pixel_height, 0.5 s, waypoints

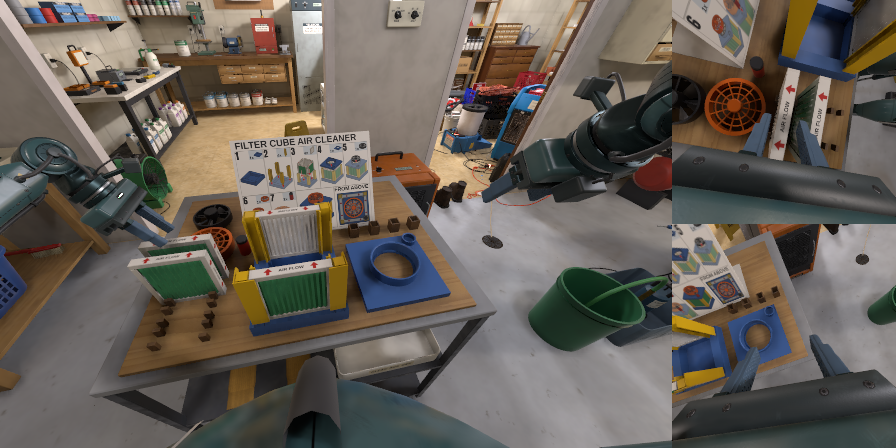R 292 221 328, -3 83 55, 100 -1 6, 70. L -383 364 381, 47 88 8, 19 -1 -98, 37. Base. Head -4 41. Camera 549, 0 66 75, 100 0 0

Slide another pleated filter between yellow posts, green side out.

R512193328 L182248132500500501500 B500500500
